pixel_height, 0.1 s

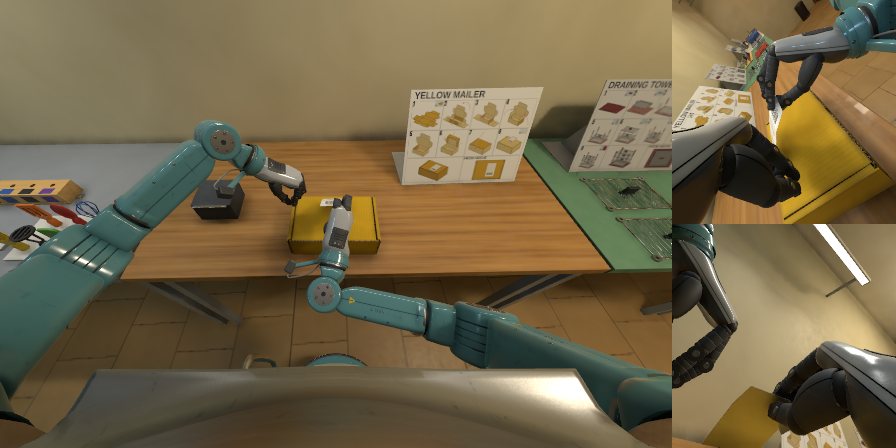R 5 425 360, 3 37 93, 33 -88 34, 0, tips 15 41 123, 21 50 125, 4 52 124. L -116 444 387, -1 99 11, -99 1 -15, 0, tips 15 -39 125, 21 -52 126, 4 -51 125. Base. Head 0 55. Camera 592, 0 82 58, 100 0 0

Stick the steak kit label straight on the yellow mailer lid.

R337203167t502507498i499496498m500497499 L303188153504516501500t501492498i499506498m501503499
